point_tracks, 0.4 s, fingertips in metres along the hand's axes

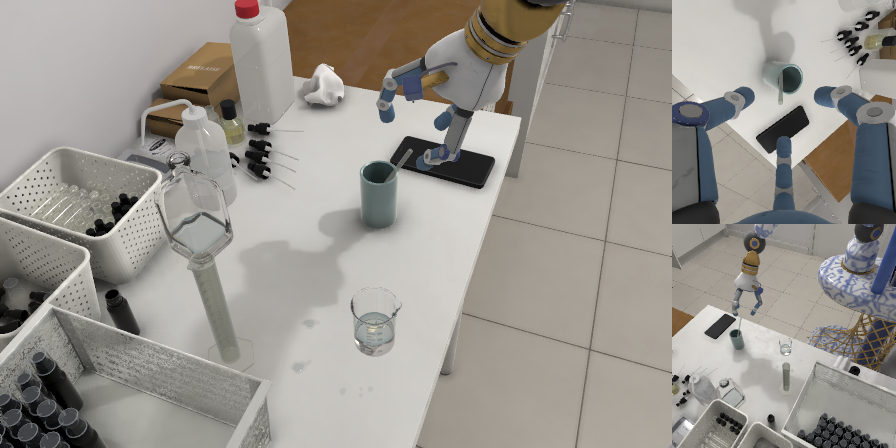R 101 -112 740, -35 47 81, -11 -88 46, 67, tips 0 -41 147, 36 21 147, -36 21 147. Camera 628, -5 -71 -71
0: (472.0, 62.0, 0.643)
1: (425.5, 160.1, 0.720)
2: (412.9, 101.5, 0.760)
3 thumb: (0.000, -0.041, 0.147)
4 index: (0.036, 0.021, 0.147)
5 middle: (-0.036, 0.021, 0.147)

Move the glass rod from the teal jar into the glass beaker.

0: (470.8, 64.9, 0.648)
1: (427.3, 161.0, 0.728)
2: (415.7, 102.1, 0.767)
